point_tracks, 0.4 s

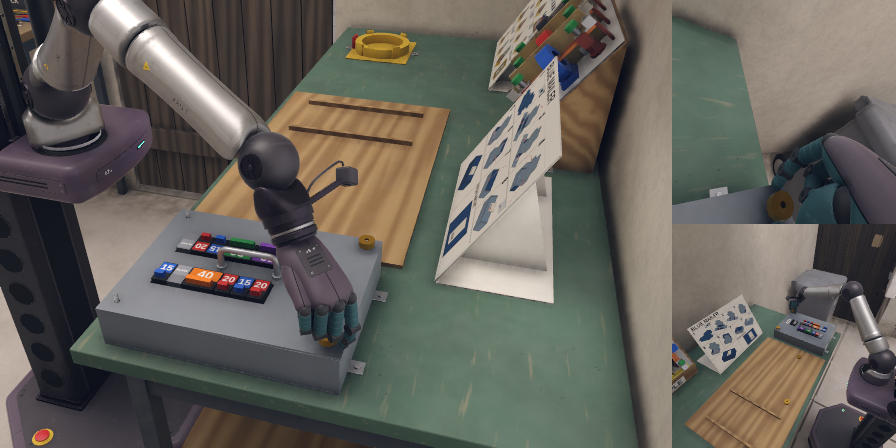R -8 143 822, -1 82 57, 56 47 -68, 15, tips 8 26 125, 23 67 126, 7 45 70, -10 41 62, -22 41 56. Base. Camera 672, 1 -83 -56
0: (328.8, 259.8, 0.754)
1: (321.3, 323.9, 0.834)
2: (336.2, 339.7, 0.810)
3: (0.008, 0.026, 0.125)
4: (0.023, 0.067, 0.126)
5: (0.007, 0.045, 0.070)
6: (-0.010, 0.041, 0.062)
7: (-0.022, 0.041, 0.056)
base: (0.000, 0.000, 0.000)

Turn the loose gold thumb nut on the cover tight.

0: (328.6, 260.1, 0.754)
1: (324.2, 327.6, 0.829)
2: (332.7, 336.6, 0.815)
3: (0.011, 0.047, 0.122)
4: (0.023, 0.046, 0.121)
6: (-0.010, 0.041, 0.061)
